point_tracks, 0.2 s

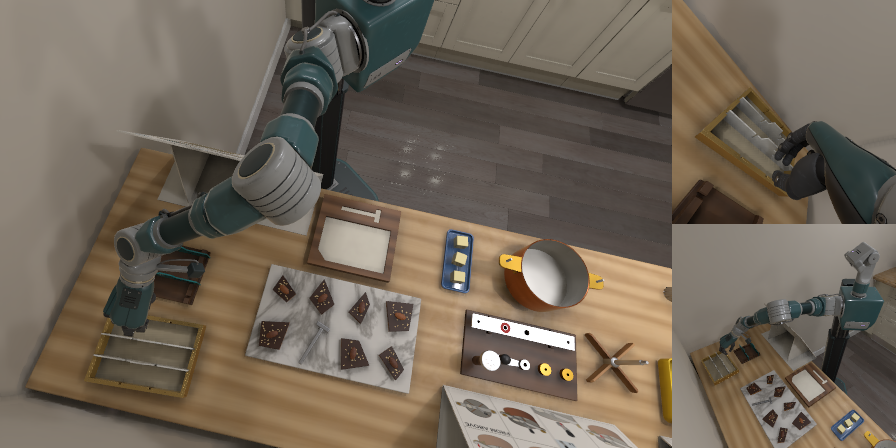R -422 198 790, -34 34 88, -18 89 -41, 13, tips 15 33 124, 24 61 125, 7 61 125, -10 40 66, -21 39 60. Base. Camera 935, 7 -35 -93
0: (134.0, 305.8, 0.685)
1: (145.2, 305.9, 0.797)
2: (139.2, 320.9, 0.784)
3: (0.015, 0.033, 0.124)
4: (0.024, 0.061, 0.125)
5: (0.007, 0.061, 0.125)
6: (-0.010, 0.040, 0.066)
7: (-0.021, 0.039, 0.060)
base: (0.000, 0.000, 0.000)

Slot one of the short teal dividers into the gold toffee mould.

0: (129.9, 284.6, 0.695)
1: (152.0, 288.4, 0.811)
2: (146.2, 302.7, 0.799)
5: (0.007, 0.060, 0.125)
6: (-0.010, 0.040, 0.065)
